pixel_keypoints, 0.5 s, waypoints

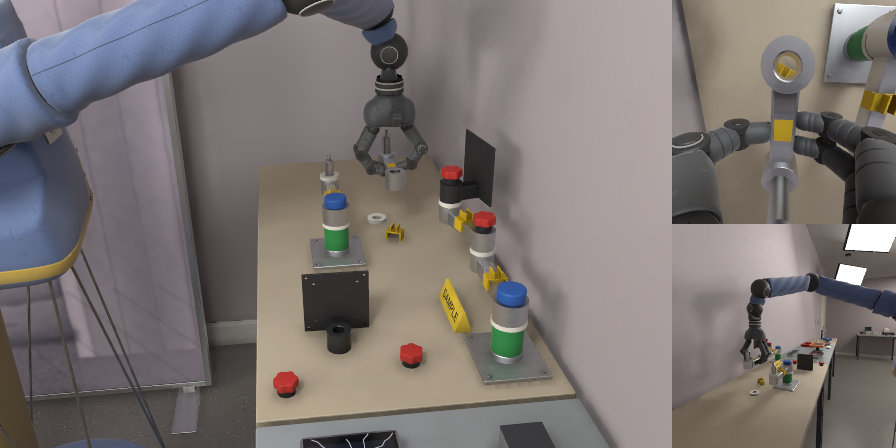R 119 -115 1539, 4 90 44, -100 7 -5, 20, tips 0 -23 158, 15 20 160, -15 20 160. Base. Camera 712, -3 -90 -44

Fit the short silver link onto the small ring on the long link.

R482273533489350533480352529t500510495i500490495m500490495 B500500500
